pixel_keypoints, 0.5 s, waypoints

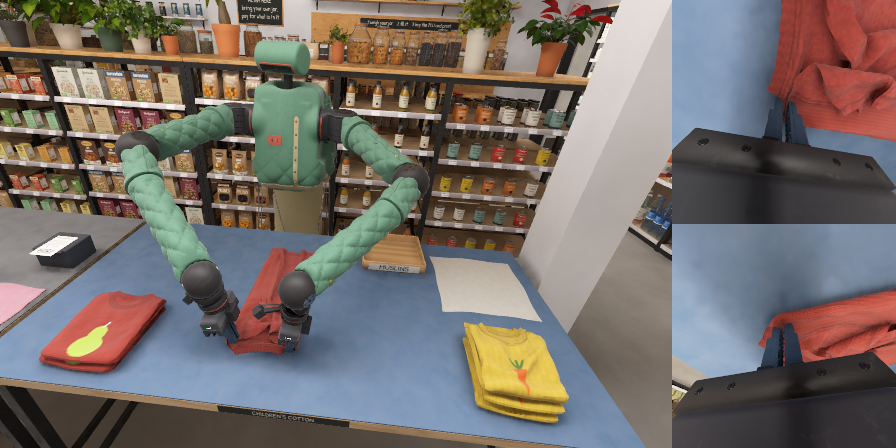R -275 304 851, 19 83 52, 10 -55 83, 4. L -123 321 837, -17 82 55, 10 -54 84, 6. Base. Camera 711, 5 -87 -49

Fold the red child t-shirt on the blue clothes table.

R381619508397673504401658512 L458635508455670512453687504
